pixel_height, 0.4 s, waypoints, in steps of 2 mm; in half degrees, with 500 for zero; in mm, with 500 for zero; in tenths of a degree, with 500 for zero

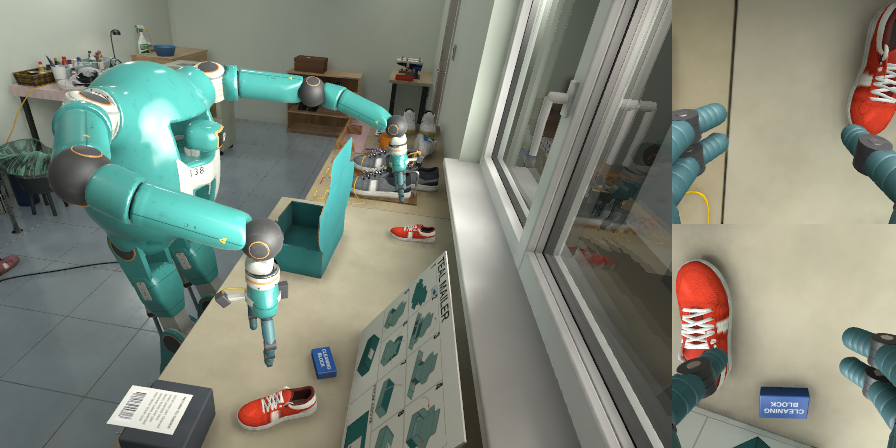R -104 605 588, -1 100 1, -34 -2 94, 80, tips 0 -49 146, 12 48 147, -12 48 147. L 266 600 1303, 21 98 -1, -11 1 -99, 80, tips 0 49 145, 12 -48 147, -12 -48 147. Base. Camera 1476, 3 49 87, 100 -6 0

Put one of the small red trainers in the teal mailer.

R263339435500500500501t500500500i500500500 L400191438500500500501t500501500i500500500m500500500 B506495496
